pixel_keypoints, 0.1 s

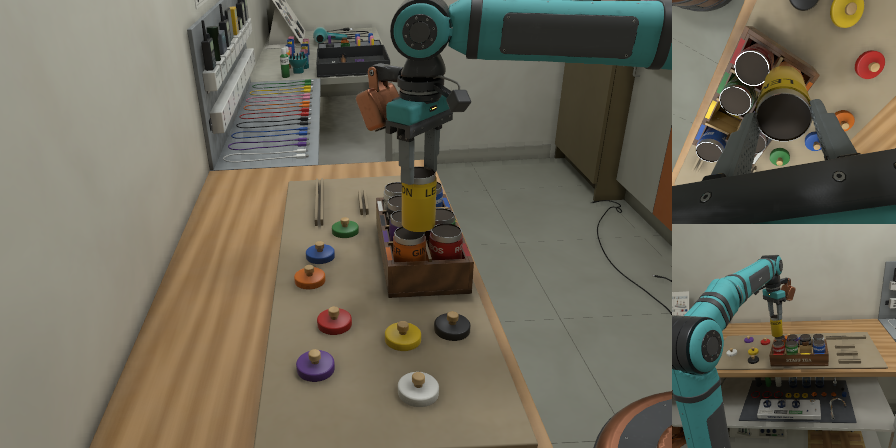R 134 -87 968, 5 89 46, -69 36 -62, 51. Camera 1466, -5 -88 -47

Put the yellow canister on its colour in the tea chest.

R592291563600387556580403565
